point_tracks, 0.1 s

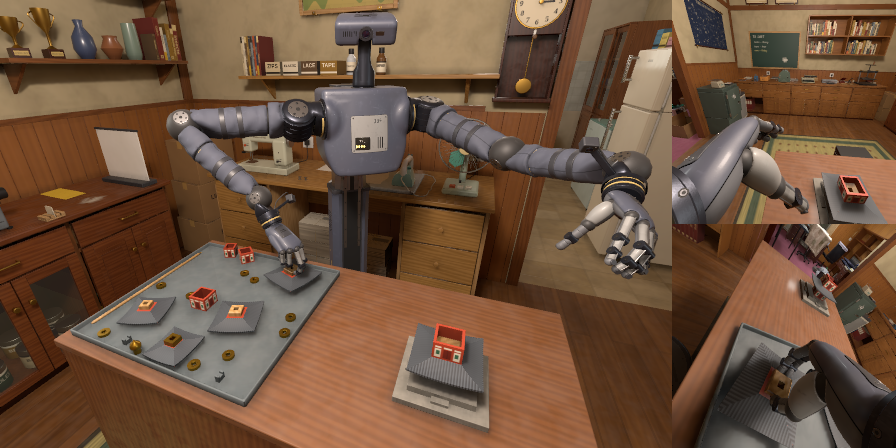R -126 127 976, 1 90 43, 76 27 -60, 32, tips 14 22 124, 24 68 125, 7 68 125, -10 40 62, -21 40 55. L 423 47 562, -66 74 11, -1 -16 99, 96, tips 15 12 123, 21 -106 124, 4 -106 125, -13 -107 122, -28 -104 102. Base. Camera 580, -1 -91 -42
0: (288.9, 229.6, 0.925)
1: (286.1, 263.3, 0.992)
2: (298.1, 269.4, 0.961)
3: (0.014, 0.022, 0.124)
4: (0.024, 0.068, 0.125)
5: (0.007, 0.068, 0.125)
6: (-0.010, 0.040, 0.062)
7: (-0.021, 0.040, 0.055)
10: (639.8, 197.5, 0.549)
11: (562.1, 243.5, 0.620)
12: (614.1, 260.2, 0.505)
13: (0.015, 0.012, 0.123)
14: (0.021, -0.106, 0.124)
15: (0.004, -0.106, 0.125)
16: (-0.013, -0.107, 0.122)
17: (-0.028, -0.104, 0.102)
base: (0.000, 0.000, 0.000)

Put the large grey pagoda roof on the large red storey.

0: (291.8, 222.7, 0.905)
1: (290.5, 258.3, 0.968)
2: (299.1, 262.8, 0.945)
3: (0.016, 0.042, 0.119)
4: (0.022, 0.059, 0.122)
5: (0.006, 0.059, 0.122)
6: (-0.010, 0.040, 0.059)
7: (-0.020, 0.039, 0.054)
10: (639.9, 197.3, 0.549)
11: (562.3, 243.3, 0.620)
12: (614.3, 259.9, 0.505)
